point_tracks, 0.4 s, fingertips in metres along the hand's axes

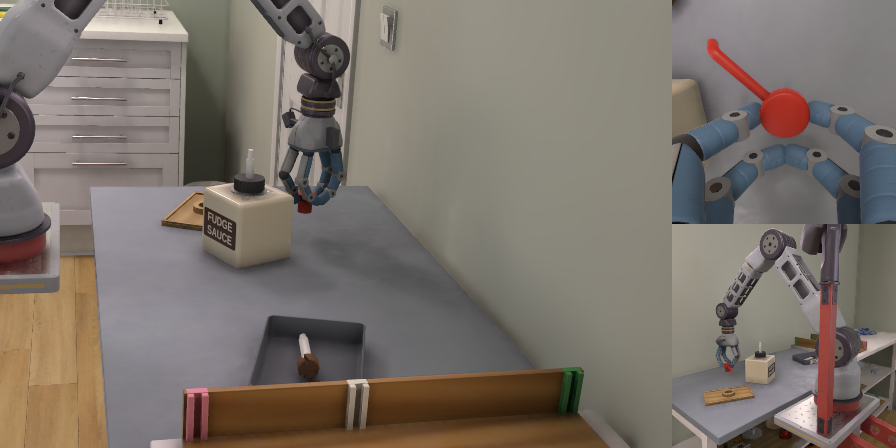R -42 -47 1737, -7 94 33, 76 -16 63, 30, tips 18 -22 146, 18 24 146, -18 6 141, -18 -4 140. Camera 600, 7 -94 -33
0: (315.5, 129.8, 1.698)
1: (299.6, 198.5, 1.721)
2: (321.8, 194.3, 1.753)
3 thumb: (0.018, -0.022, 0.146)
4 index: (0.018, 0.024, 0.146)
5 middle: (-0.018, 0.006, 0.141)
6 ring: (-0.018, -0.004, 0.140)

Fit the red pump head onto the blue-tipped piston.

0: (308.8, 91.3, 1.655)
1: (298.2, 162.4, 1.680)
2: (310.3, 158.6, 1.708)
3 thumb: (0.018, 0.009, 0.131)
4 index: (0.018, -0.021, 0.122)
5 middle: (-0.018, -0.017, 0.126)
6 ring: (-0.018, 0.018, 0.126)
